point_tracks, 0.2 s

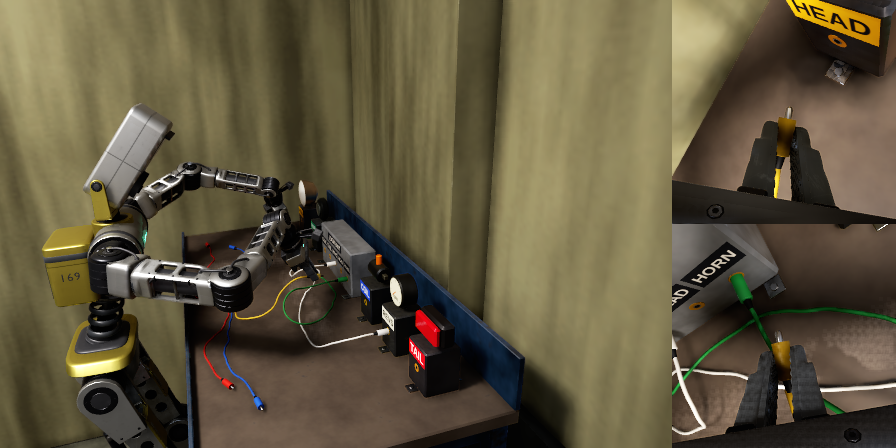R -64 146 1435, 45 72 53, 5 57 -82, 12. L -226 -25 1994, 7 52 85, 55 69 -47, 12. Base. Camera 699, -4 -94 -33
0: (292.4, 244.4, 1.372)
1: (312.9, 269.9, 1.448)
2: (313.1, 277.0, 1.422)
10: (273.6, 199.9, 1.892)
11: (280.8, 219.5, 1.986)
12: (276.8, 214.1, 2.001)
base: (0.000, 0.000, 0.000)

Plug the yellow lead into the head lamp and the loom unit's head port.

0: (295.5, 240.3, 1.411)
1: (313.7, 265.2, 1.489)
2: (314.5, 269.6, 1.473)
10: (275.4, 202.3, 1.902)
11: (283.7, 219.4, 2.001)
12: (281.8, 215.7, 2.011)
